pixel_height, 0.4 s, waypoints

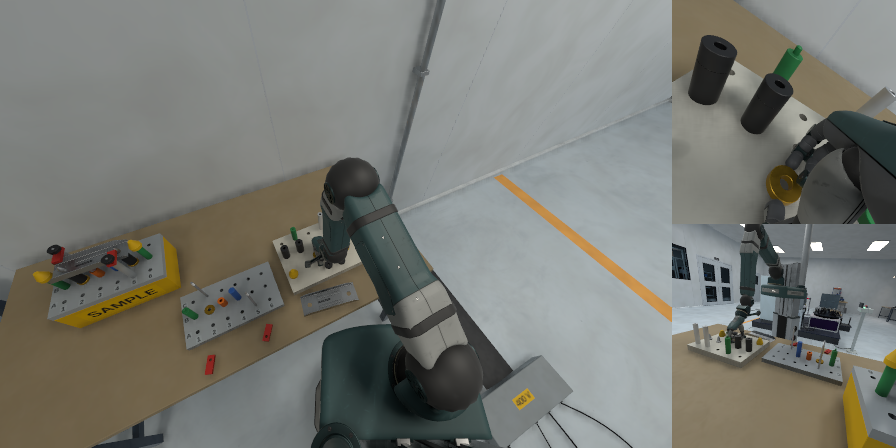R -77 875 479, -13 99 -4, -29 0 96, 22, tips 16 21 106, 17 71 107, 6 44 74. Base. Head 0 54. Camera 898, 0 81 59, 100 0 0

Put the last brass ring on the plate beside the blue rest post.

R316255022500499500495t500503500i500495499m500500498 B500500500
